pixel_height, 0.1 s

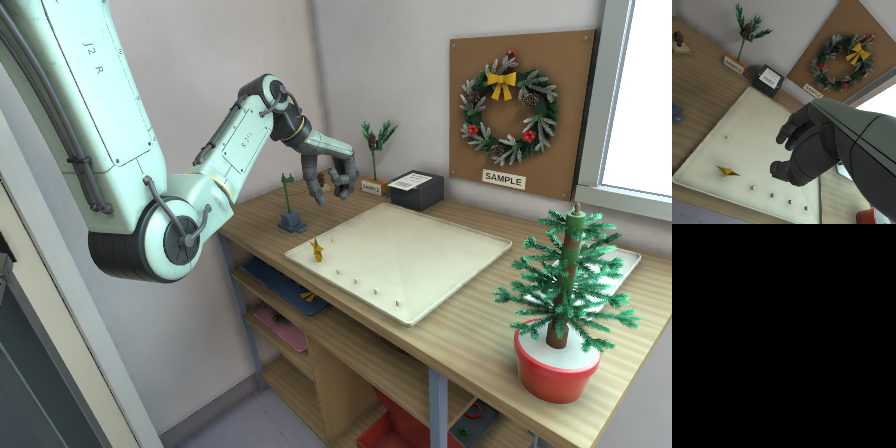R -52 335 822, 0 100 1, 82 0 57, 30, tips 20 31 149, 31 81 150, 8 81 150, -13 49 80. Camera 521, -5 44 89, 99 12 0

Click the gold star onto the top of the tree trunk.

R317211140500491500501t500500500i500500500m500501500r500500500
